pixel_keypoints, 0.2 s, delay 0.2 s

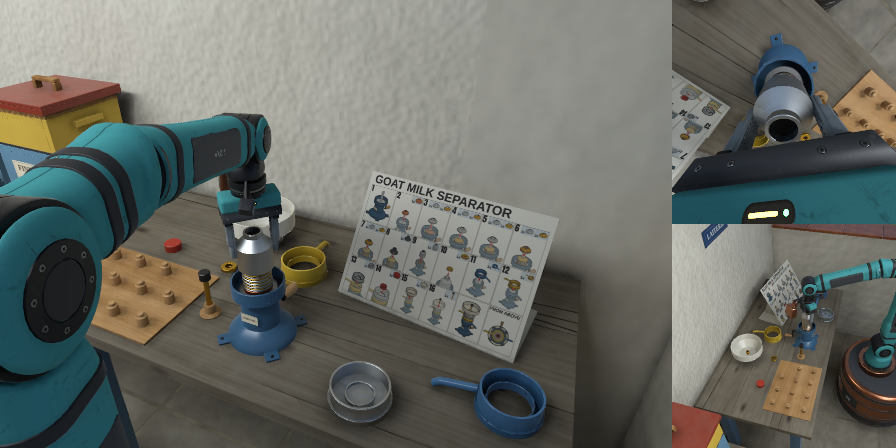R -161 45 950, 0 87 50, -93 18 -31, 71. Camera 724, 0 -87 -50

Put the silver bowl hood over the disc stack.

R414479521439551518400563522
